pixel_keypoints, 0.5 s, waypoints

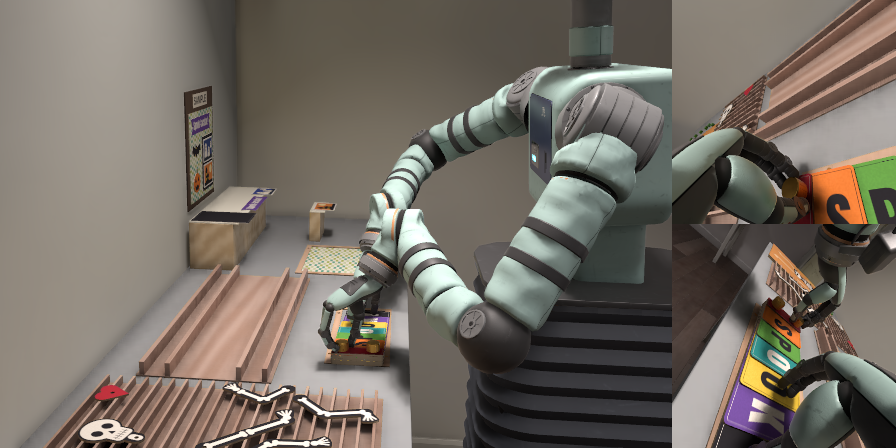R 55 165 1343, -6 98 19, -47 14 -87, 59, tips 13 5 105, 20 76 106, 5 75 105. L 10 190 1175, -2 97 24, 90 -8 42, 17, tips 13 -24 105, 20 -53 105, 6 -54 105. Base. Camera 505, 2 -97 -25

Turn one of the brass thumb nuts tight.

R532545502539630504518648501t500497500i500499499m499504501 L506567499511674490498672509t500494499i499504499m500502500 B500500500
